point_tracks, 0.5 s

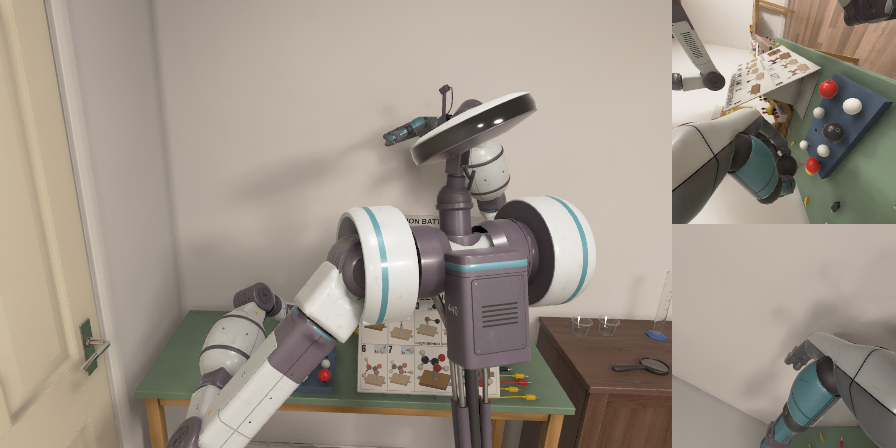R 168 -266 1460, -93 34 13, 7 -20 98, 119, tips 21 -14 152, 30 130 154, 6 130 155. L -120 315 1476, -5 38 92, -100 -3 -4, 30, tips 21 -34 153, 33 -85 155, 8 -84 154. Base. Camera 926, 1 -95 -32
0: (425.8, 123.3, 1.444)
1: (390.0, 137.9, 1.392)
2: (388.0, 137.2, 1.528)
3: (0.021, -0.014, 0.152)
4: (0.030, 0.130, 0.154)
5: (0.006, 0.130, 0.155)
10: (295.7, 315.7, 1.365)
11: (288.8, 322.9, 1.475)
12: (304.6, 323.3, 1.477)
13: (0.021, -0.034, 0.153)
14: (0.033, -0.085, 0.155)
15: (0.008, -0.084, 0.154)
base: (0.000, 0.000, 0.000)

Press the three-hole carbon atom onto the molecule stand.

0: (425.9, 123.2, 1.443)
1: (390.0, 137.9, 1.392)
2: (388.1, 137.1, 1.527)
10: (252.7, 307.7, 1.346)
11: (251.0, 315.8, 1.456)
12: (262.4, 316.3, 1.458)
13: (0.025, -0.067, 0.142)
14: (0.031, -0.065, 0.149)
15: (0.008, -0.070, 0.149)
